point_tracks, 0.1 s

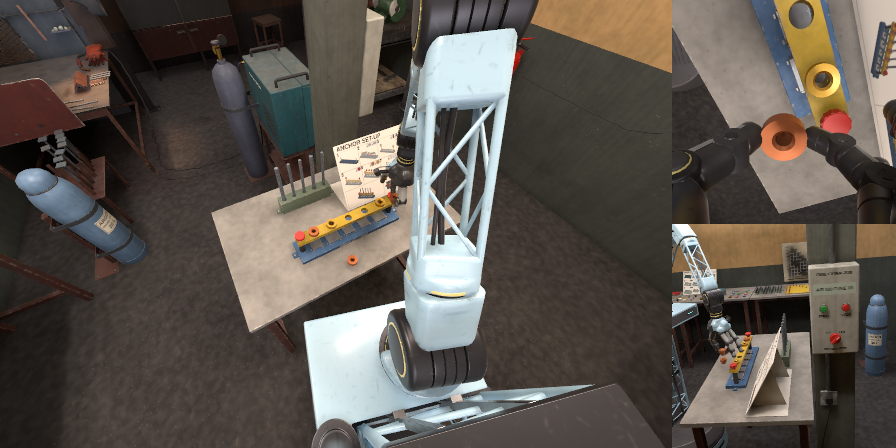R 229 -107 967, 0 58 82, -8 -82 57, 34, tips 0 -30 175, 30 95 176, 0 27 177, -30 94 176. Camera 929, 0 -58 -82
0: (400.8, 172.4, 0.869)
1: (395.7, 200.7, 0.952)
2: (392.7, 190.2, 0.983)
3: (0.000, -0.030, 0.175)
4: (0.030, 0.095, 0.176)
5: (0.000, 0.027, 0.177)
6: (-0.030, 0.094, 0.176)

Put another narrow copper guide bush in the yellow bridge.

0: (385.0, 170.5, 0.869)
1: (381.7, 197.6, 0.955)
2: (377.8, 190.2, 0.978)
3: (0.000, -0.004, 0.165)
5: (0.000, -0.012, 0.159)
6: (-0.030, 0.095, 0.176)
